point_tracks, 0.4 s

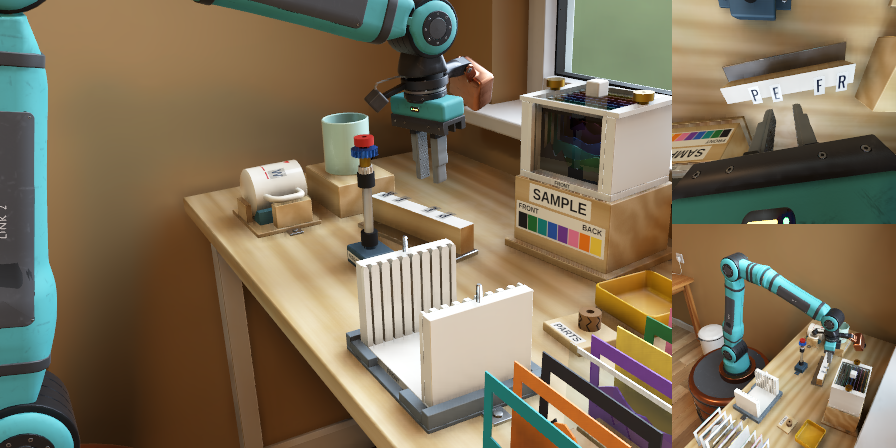R 148 -80 1131, 12 91 39, -63 -24 74, 25. Base. Camera 1214, -7 -93 -36
0: (424.6, 95.6, 1.084)
1: (440.8, 174.0, 1.114)
2: (419.7, 168.7, 1.148)
base: (0.000, 0.000, 0.000)

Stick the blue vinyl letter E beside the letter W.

0: (432.6, 113.4, 1.086)
1: (448.7, 191.1, 1.117)
2: (428.2, 184.8, 1.151)
